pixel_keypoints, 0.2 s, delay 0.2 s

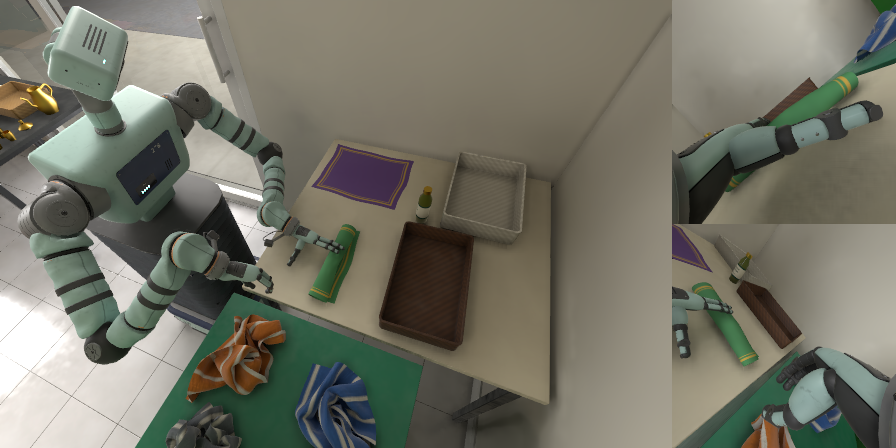R -191 157 787, 20 62 76, 96 1 -27, 31, tips 13 17 104, 17 61 106, 3 61 105. L -48 99 999, 45 74 50, -81 9 59, 81, tips 96 7 50, 23 -121 80, 4 -129 85. Base. Camera 838, -7 -61 -79

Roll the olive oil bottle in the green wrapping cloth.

R403554500414590502434592499t500500500i500500500m500499500 L468506499t503499491i500501501m500501501 B500500500
